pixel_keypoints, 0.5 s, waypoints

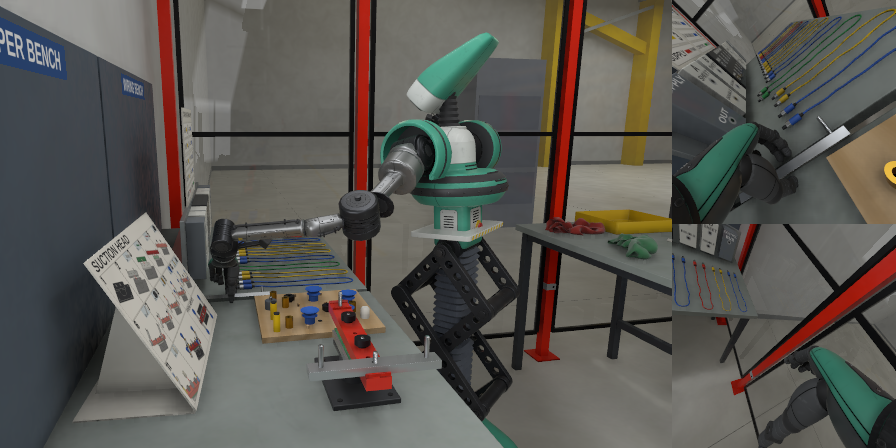R 350 -281 2147, -1 98 21, -80 -13 58, 96, tips 15 -12 123, 21 106 124, 4 106 125, -13 107 122, -28 104 102. L -282 189 1348, -2 97 25, 22 25 -94, 29, tips 15 -25 125, 24 -69 125, 7 -69 125, -10 -41 66, -21 -39 59. Base. Camera 463, 1 -98 -20

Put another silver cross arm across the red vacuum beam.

R581358500t500500500 L394539507395608504395596510t499501499i500500500m500500500r500500500l500500500
